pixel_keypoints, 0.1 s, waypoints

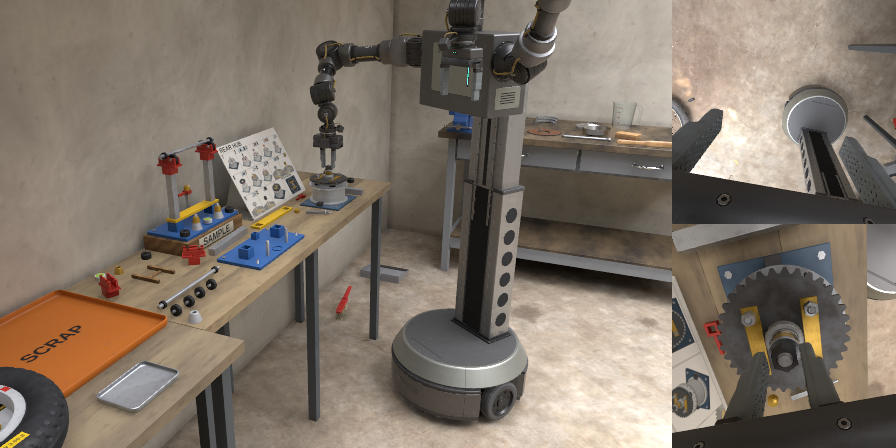R -31 -237 2430, 1 94 35, 93 13 -35, 30. L 335 -355 1644, 0 94 35, -53 -30 79, 110. Base. Camera 785, 0 -94 -35

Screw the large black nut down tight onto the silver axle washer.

R491367500489410498494410502 L624236500 B500500500
